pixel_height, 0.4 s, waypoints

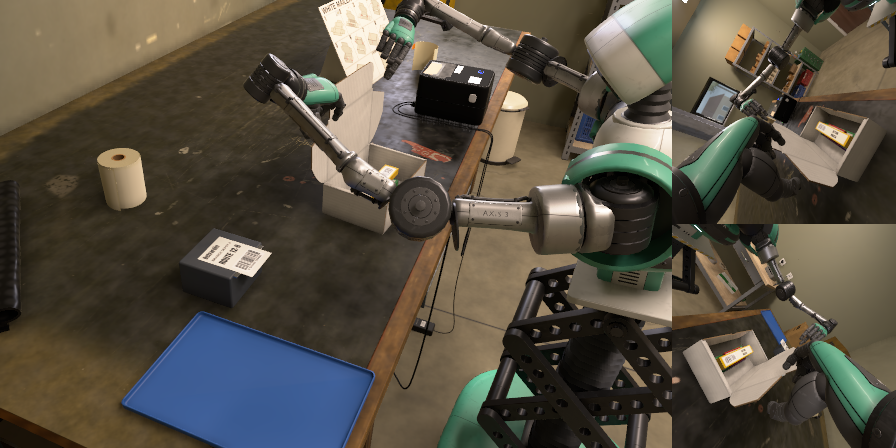R 155 499 1322, -38 88 -28, -4 -32 -95, 35, tips 15 12 124, 15 82 125, 6 43 74, -10 41 66, -22 39 60. L -1 499 1026, 2 89 46, -76 32 -57, 36, tips 15 -12 124, 15 -82 125, 6 -43 74, -10 -40 66, -21 -39 60. Base. Camera 748, 3 59 81, 100 -5 0

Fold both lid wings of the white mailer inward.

R384072251501496499501t500500500i500501500m500500500r500500500l500500500 L318121251499505501500t500500500i500500500m500500501r500499500l501500500 B500500500
